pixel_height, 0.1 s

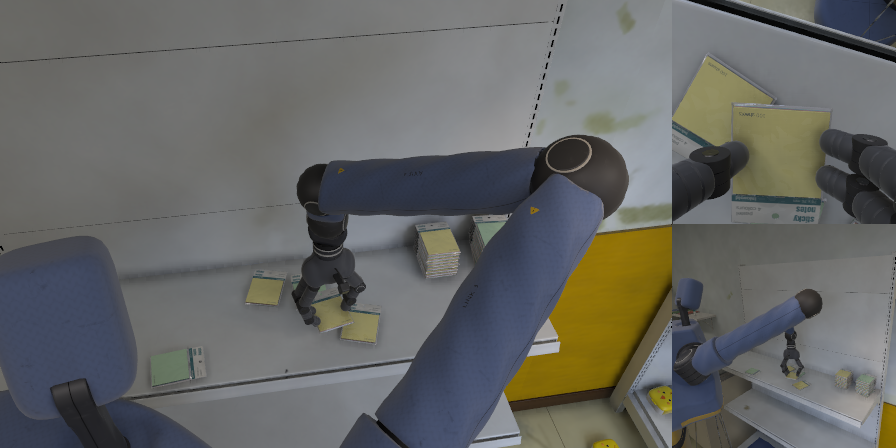R -20 1007 831, 0 100 0, -93 0 -36, 52, tips 0 -38 176, 15 36 178, -15 36 178. Base. Camera 1082, 0 67 74, 100 1 0

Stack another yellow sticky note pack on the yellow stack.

R348291093500504499485t500511498i500493498m500492498 B500500500
